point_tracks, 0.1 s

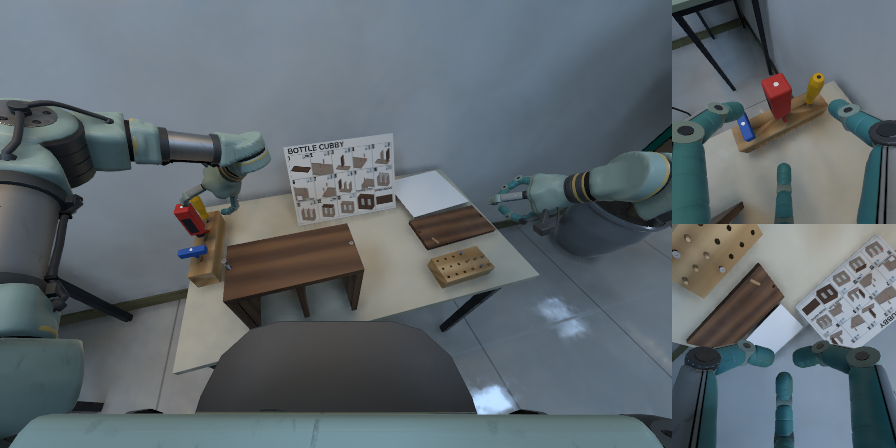R 422 -57 589, -34 8 94, -50 -86 -11, 22, tips 0 -19 133, 16 9 133, -16 9 133. L -357 -71 621, -72 35 60, -14 -92 36, 96, tips 0 60 147, 47 -27 147, -47 -27 147. Base. Head 0 49. Camera 688, 0 -66 -76
0: (552.9, 191.8, 0.476)
1: (498.9, 208.3, 0.591)
2: (492.3, 194.6, 0.586)
3: (0.000, -0.019, 0.133)
4: (0.016, 0.009, 0.133)
5: (-0.016, 0.009, 0.133)
10: (224.4, 176.8, 0.549)
11: (207.3, 179.3, 0.642)
12: (204.7, 216.3, 0.600)
13: (0.000, 0.060, 0.147)
14: (0.047, -0.027, 0.147)
15: (-0.047, -0.027, 0.147)
base: (0.000, 0.000, 0.000)
head: (0.001, 0.851)

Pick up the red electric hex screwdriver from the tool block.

0: (552.9, 191.7, 0.476)
1: (498.9, 208.3, 0.591)
2: (492.3, 194.6, 0.586)
4: (0.016, 0.009, 0.132)
5: (-0.016, 0.010, 0.132)
10: (235.1, 181.6, 0.595)
11: (211.8, 185.7, 0.674)
12: (207.8, 217.6, 0.622)
14: (0.043, -0.025, 0.147)
15: (-0.043, -0.025, 0.147)
base: (0.000, 0.000, -0.001)
